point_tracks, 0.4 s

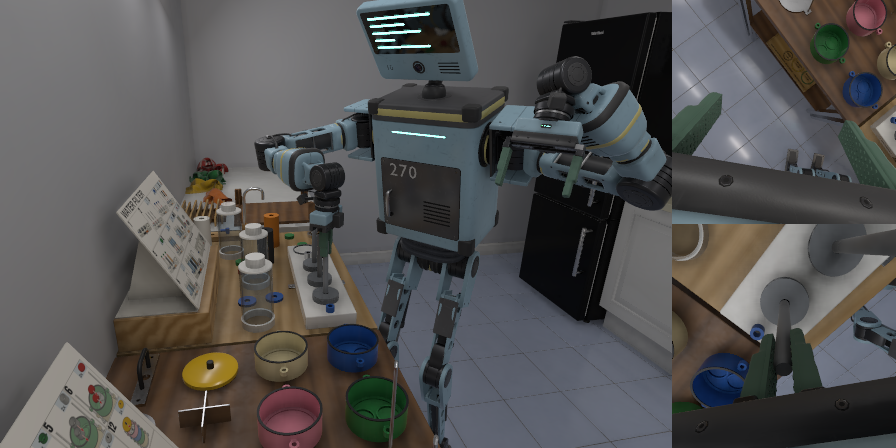R -28 74 1185, -3 94 33, 40 -30 87, 14. L 370 -74 814, -29 96 -2, -78 -23 58, 110. Base. Camera 654, 1 -94 -33
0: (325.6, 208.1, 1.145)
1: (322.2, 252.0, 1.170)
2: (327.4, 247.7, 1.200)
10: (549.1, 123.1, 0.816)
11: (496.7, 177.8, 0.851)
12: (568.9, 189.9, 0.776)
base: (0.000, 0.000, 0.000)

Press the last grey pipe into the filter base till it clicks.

0: (325.6, 211.7, 1.148)
1: (322.8, 254.9, 1.176)
2: (326.8, 251.4, 1.200)
